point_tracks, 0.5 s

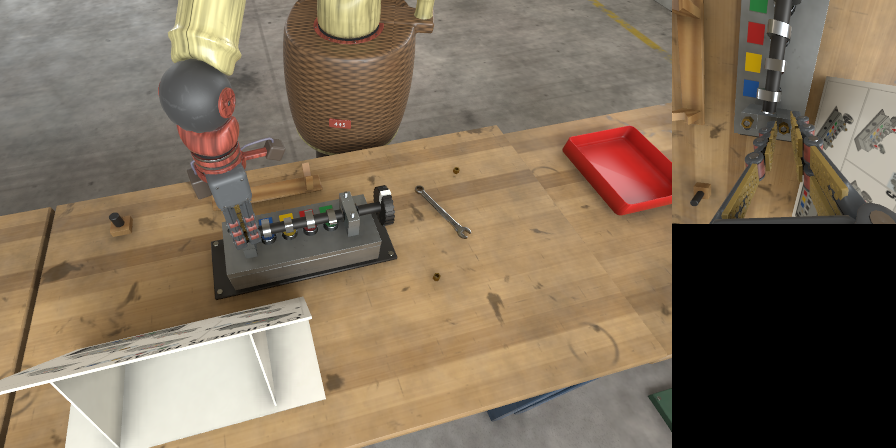R -162 13 675, 0 59 81, 44 73 -53, 19. Base. Camera 705, -1 -58 -82
0: (227.3, 184.8, 0.578)
1: (239.6, 222.1, 0.686)
2: (246.5, 238.5, 0.665)
base: (0.000, 0.000, 0.000)

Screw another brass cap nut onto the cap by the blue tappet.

0: (226.9, 185.2, 0.578)
1: (231.5, 231.4, 0.674)
2: (253.8, 229.3, 0.676)
